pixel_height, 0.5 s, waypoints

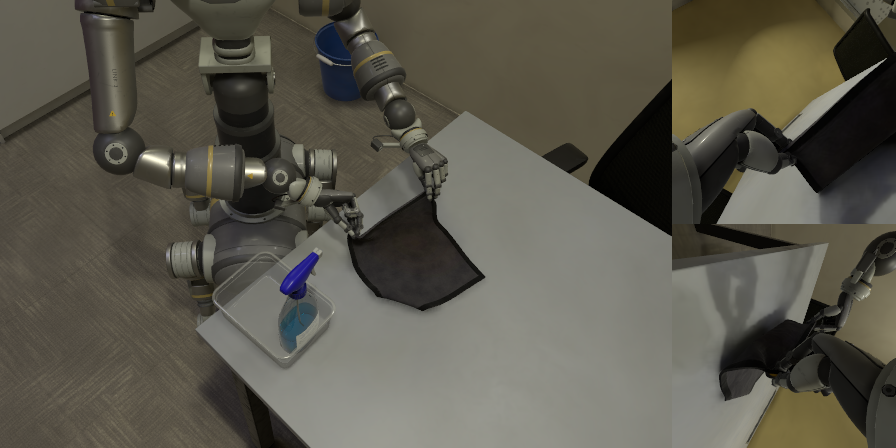R 63 1028 741, 51 48 -72, 76 13 63, 0, tips 14 36 105, 21 44 106, 5 40 105, -8 36 47, -18 35 43. L 240 1033 851, 28 78 -56, -34 63 70, 0, tips 13 -33 105, 22 -41 105, 5 -38 106, -8 -36 47, -18 -35 43. Camera 1119, 2 80 60, 100 -2 0

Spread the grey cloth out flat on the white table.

R377233171504517502500t505536477i493479489m498484489r500500500l500500500 L459192167503500501500t505463478i491520490m497518487r500500500l500500500
